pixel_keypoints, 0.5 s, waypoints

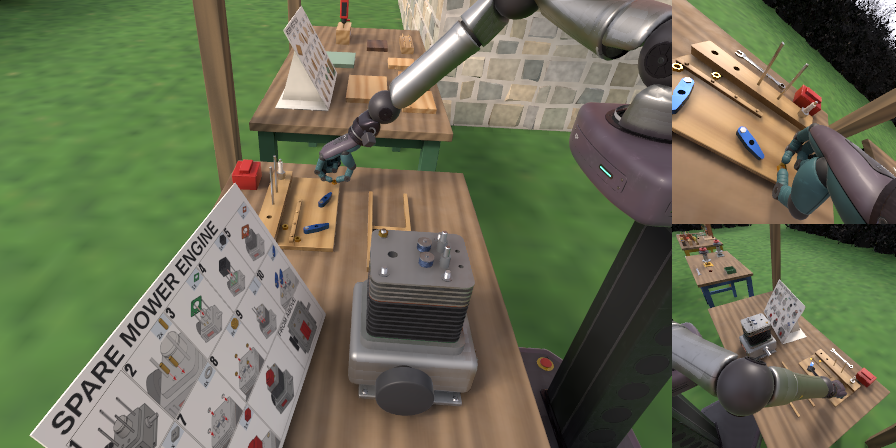R -6 -108 1159, -2 81 59, -99 -9 9, 2, tips 18 34 106, 19 57 109, 7 44 67, -10 40 60, -21 40 54. Base. Camera 628, 3 -81 -59

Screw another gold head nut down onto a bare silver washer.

R498363488500427489495426488t500508496i501493496m500501496r499502496l500501497
